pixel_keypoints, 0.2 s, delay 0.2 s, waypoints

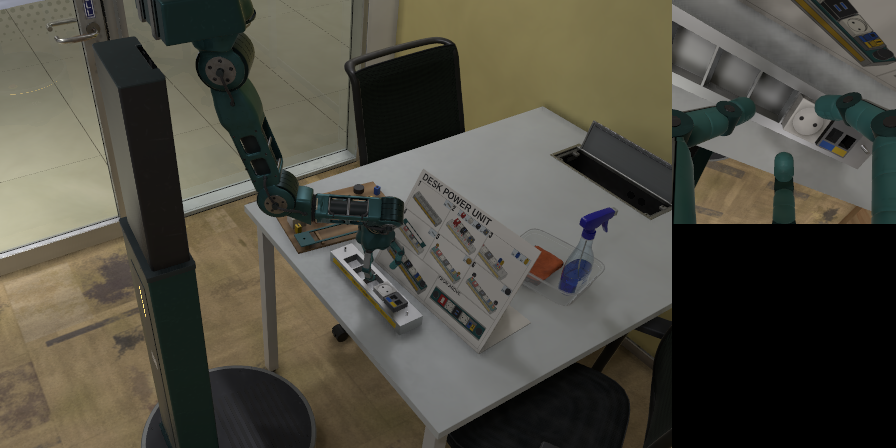R 110 110 1839, 10 75 66, 54 51 -67, 57, tips 0 -35 151, 32 19 152, -33 19 151. Base. Camera 1323, 2 -78 -62

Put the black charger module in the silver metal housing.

R506455534497483538516511543t500497501i501501501m500501501 B500500500
